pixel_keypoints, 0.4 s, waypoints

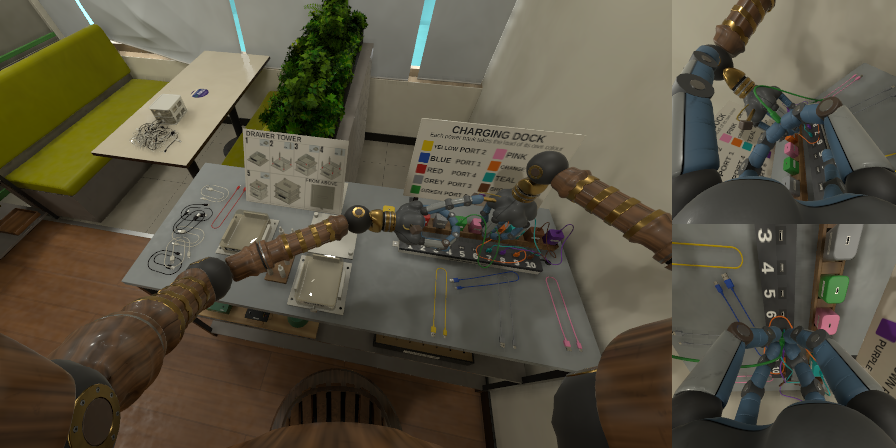R 515 24 884, -1 57 82, 84 -44 32, 11, tips 0 -19 179, 12 0 180, 0 12 180, -17 -1 179. L 343 8 740, 100 8 -6, -9 81 -58, 0, tips 0 7 161, 116 0 177, 0 -9 162, -115 0 177. Base. Head 0 54. Camera 887, 0 -59 -81

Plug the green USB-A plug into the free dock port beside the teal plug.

R666492548646524545649520541t500504498i491500495m500492496r507501497 L578498500t500489491i500500500m500516486r500500500 B500500500 E500500
